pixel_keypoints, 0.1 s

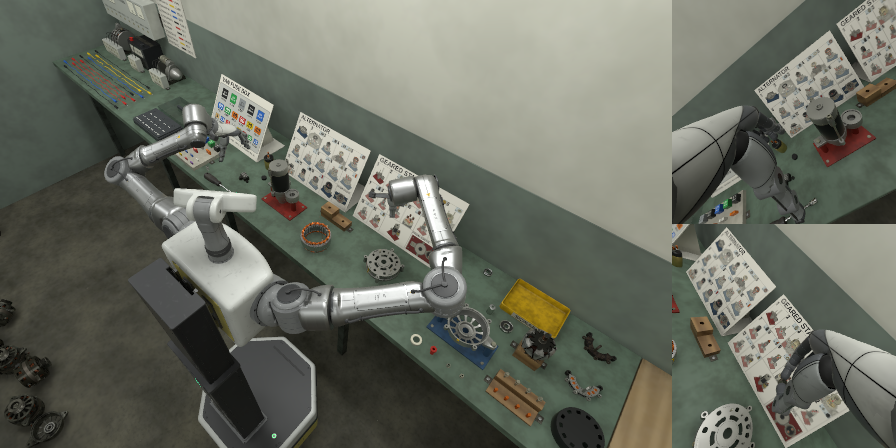R 201 -46 1334, -2 65 76, 25 -73 64, 0, tips 18 39 122, 19 62 123, 7 48 70, -11 45 62. L -402 -283 1493, -1 65 76, -66 56 -49, 104, tips 9 10 133, 25 -112 135, 6 -113 135, -11 -113 131. Base. Camera 1254, 2 -65 -76

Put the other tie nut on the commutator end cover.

R560442501555484498556474503t501504499i500496499m500500500r500500500 L392354501386403501411382501 B497562499
